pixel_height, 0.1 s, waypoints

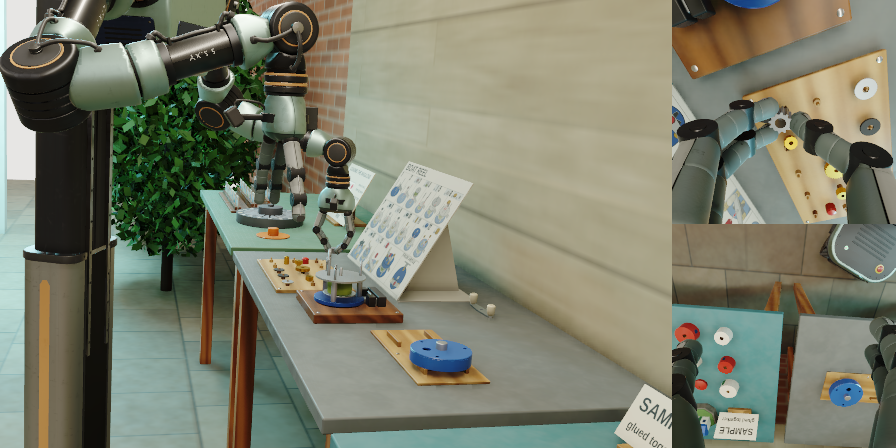R -64 170 1101, 3 100 0, -36 1 93, 126, tips 0 -75 146, 12 74 147, -12 74 147. L 22 398 1924, 0 100 1, -99 0 14, 8, tips 0 13 145, 12 -12 147, -12 -12 147. Base. Camera 519, 1 18 98, 100 -7 0

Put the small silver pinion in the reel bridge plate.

R280201349500500500500t500500500i500500500m500500500 L337237157499506501492t500494497i500505498m500505498 B499500500
